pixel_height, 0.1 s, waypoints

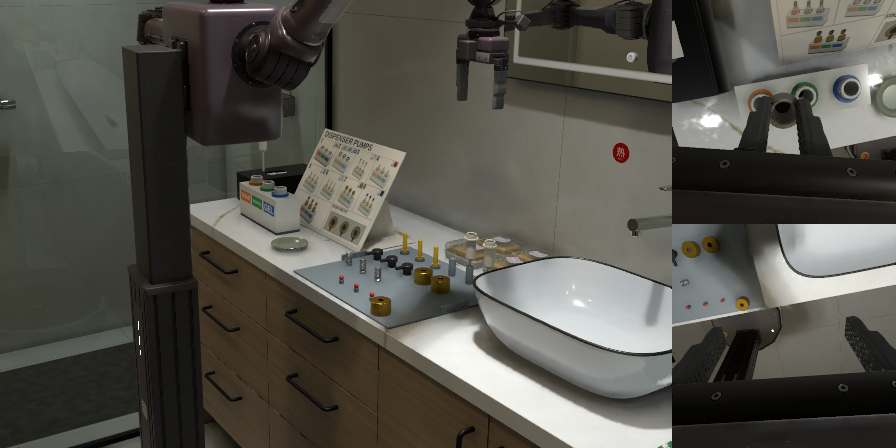R 283 247 1658, 0 100 0, 44 0 -90, 110. L -218 460 2498, 33 94 9, 27 -1 -96, 23. Base. Camera 746, 0 29 96, 100 0 0

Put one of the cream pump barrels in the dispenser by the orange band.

R479098499500500500500 L255127280501501500495 B500500500
